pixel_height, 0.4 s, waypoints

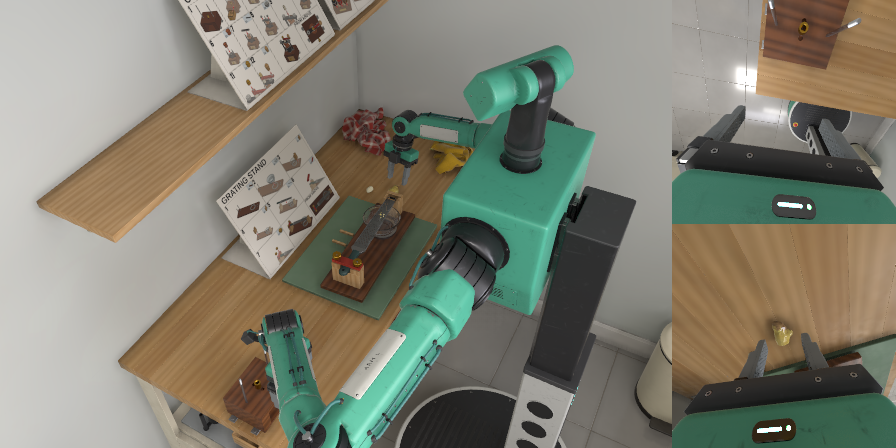R 131 1427 1690, -13 98 -15, 74 0 -67, 50. L -170 1282 805, 1 100 0, 51 0 86, 110. Base. Camera 1483, -4 69 72, 100 6 0

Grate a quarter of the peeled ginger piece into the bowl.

R395187012500503500500 L292382201500500500500 B500500500
